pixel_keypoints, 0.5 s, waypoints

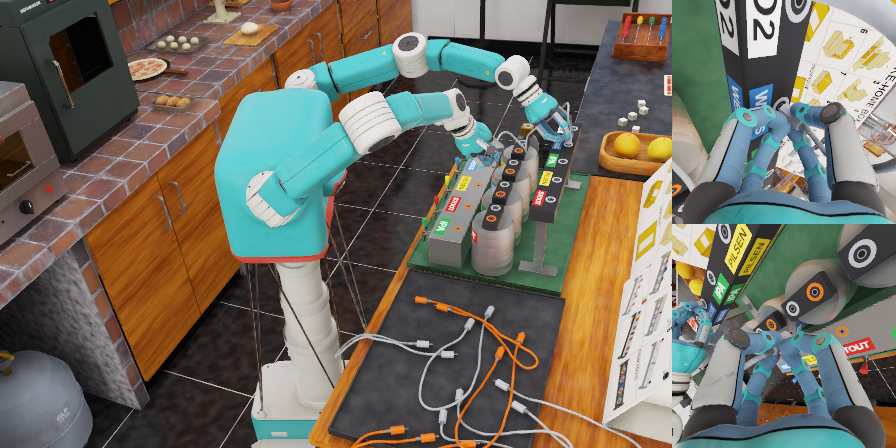R 372 -156 1632, 60 48 64, -77 14 62, 5, tips 0 -13 121, 4 0 116, 0 6 116, -15 0 121. L 582 -219 1727, 63 77 6, 75 -63 18, 5, tips 0 17 123, 6 0 117, 0 -1 117, -10 0 122. Base. Camera 1138, -11 -80 -59

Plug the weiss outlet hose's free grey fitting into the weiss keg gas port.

R629360500656401501650404499t499527479i471500470m500470469r541502452 L696327506727378507722384508t500463469i466500464m500530464r539500453 B500500500
